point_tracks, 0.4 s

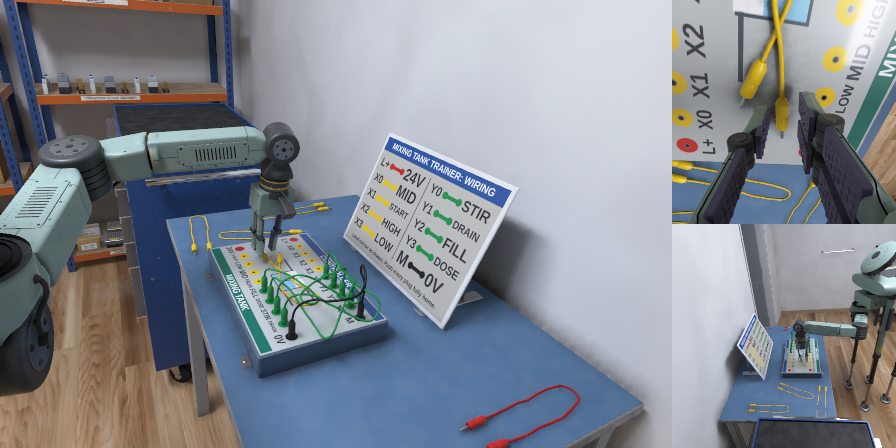R -162 46 977, -20 85 49, -81 13 -57, 25. Base. Camera 560, 6 -90 -43
0: (271.2, 196.9, 0.918)
1: (273.2, 241.3, 0.990)
2: (255.4, 244.5, 0.964)
base: (0.000, 0.000, 0.000)

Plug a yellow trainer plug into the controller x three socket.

0: (271.1, 206.1, 0.927)
1: (273.2, 249.4, 0.999)
2: (255.6, 252.7, 0.973)
